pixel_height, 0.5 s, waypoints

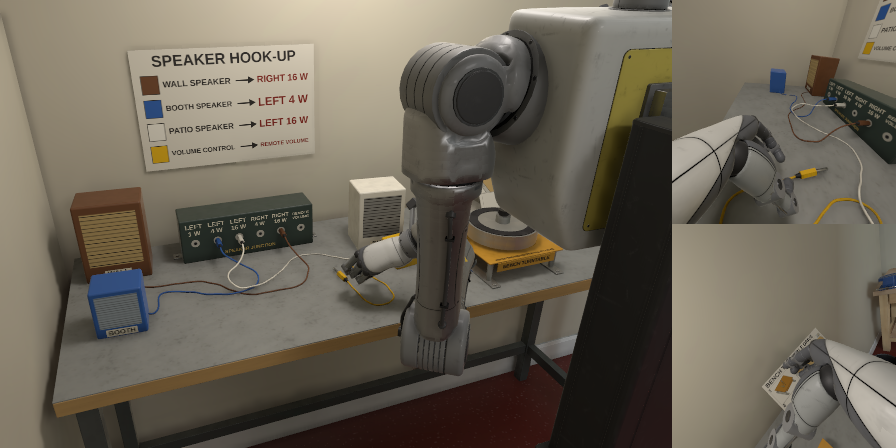R 510 215 1265, -73 50 47, 60 12 79, 104, tips 9 -10 133, 25 112 135, 7 113 135, -11 113 131. L 59 624 1047, -31 76 57, 88 0 48, 13, tips 16 -30 122, 18 -72 124, 7 -47 80, -11 -44 71. Base. Camera 675, 0 43 90, 100 -1 0

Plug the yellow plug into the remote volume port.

R548075460 L344266037471499484501t501499500i499500500m500500500r500500500 B500500500
